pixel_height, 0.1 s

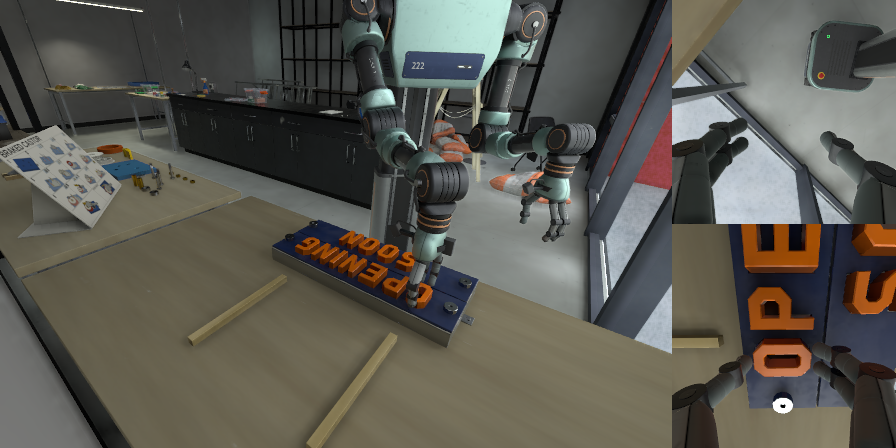R 187 409 500, 1 100 1, 56 -1 83, 66, tips 0 -44 145, 12 39 146, -12 40 146. L 553 373 721, 0 100 0, -15 0 99, 79, tips 0 49 145, 12 -48 147, -12 -47 146. Base. Camera 479, 1 46 89, 100 -3 0

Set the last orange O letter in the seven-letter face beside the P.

R421276098500501501513t500495500i500508500m500507500 L536226105500500500501t500500500i500499500m500500500 B500500500
